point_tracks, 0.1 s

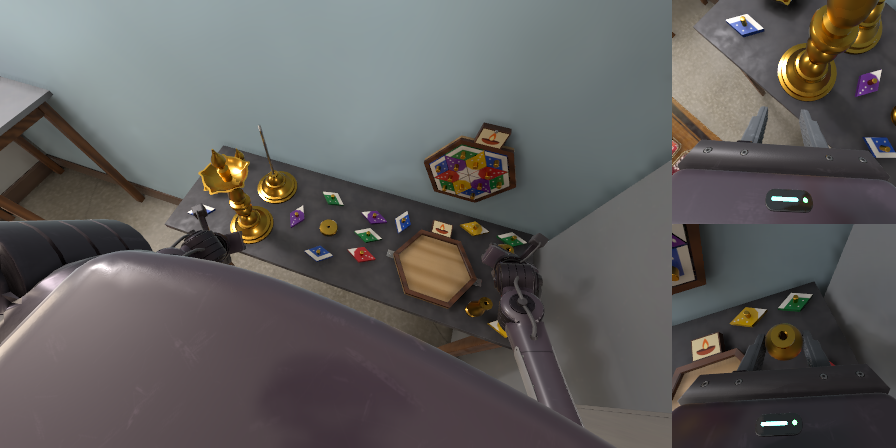R 458 79 778, 41 -18 89, 82 50 -28, 49. L -290 53 768, -14 0 99, 96 -25 14, 44. Base. Camera 817, 0 -48 -87
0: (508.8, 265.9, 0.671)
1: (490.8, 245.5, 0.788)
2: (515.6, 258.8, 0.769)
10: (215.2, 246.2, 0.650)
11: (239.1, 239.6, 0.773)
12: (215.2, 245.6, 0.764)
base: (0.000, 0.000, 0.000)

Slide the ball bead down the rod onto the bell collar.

0: (508.2, 265.5, 0.671)
1: (492.1, 246.0, 0.786)
2: (513.3, 257.4, 0.769)
